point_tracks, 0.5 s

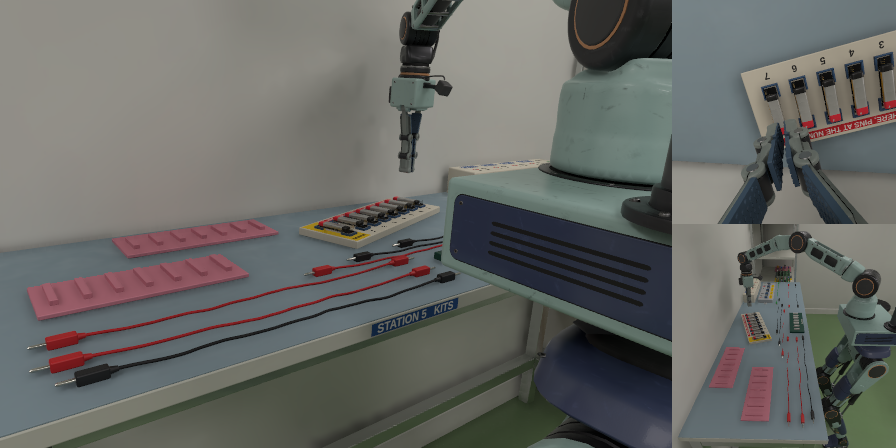R 158 -135 1141, -5 96 28, -57 20 -80, 5. Base. Camera 284, 4 -96 -27
0: (410.9, 107.3, 1.108)
1: (408.7, 161.8, 1.151)
2: (403.6, 163.0, 1.131)
base: (0.000, 0.000, 0.000)

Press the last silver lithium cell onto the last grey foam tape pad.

0: (406.5, 80.6, 1.037)
1: (412.0, 138.9, 1.108)
2: (390.3, 142.0, 1.030)
